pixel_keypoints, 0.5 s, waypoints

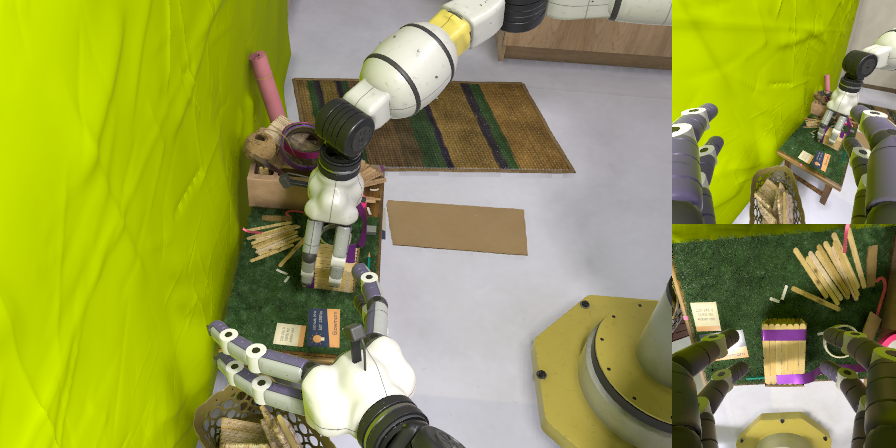R -21 58 1594, -11 71 70, 13 -69 72, 131, tips 29 -82 235, 29 75 235, -29 75 235, -29 -75 235. L -59 139 1081, -50 -44 75, 86 -32 39, 202, tips 29 117 235, 29 -117 234, -29 -117 234, -29 117 234. Camera 1244, 3 -72 -70

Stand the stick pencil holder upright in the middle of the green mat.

R489501520485587528491533509t500520500i500477500m500477500r500523500 L500709500523599500391681500
